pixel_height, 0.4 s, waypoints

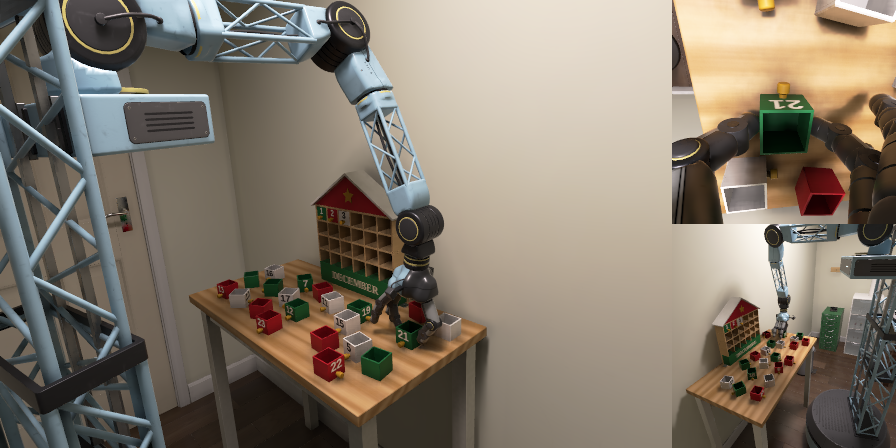R 149 523 930, -8 99 10, -65 -13 75, 48, tips 0 -37 176, 30 95 176, 0 35 178, -30 95 176. Camera 562, -2 25 97, 100 7 0

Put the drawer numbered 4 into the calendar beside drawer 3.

R409328039500500500512t500494500i500520489m500506500r500518490
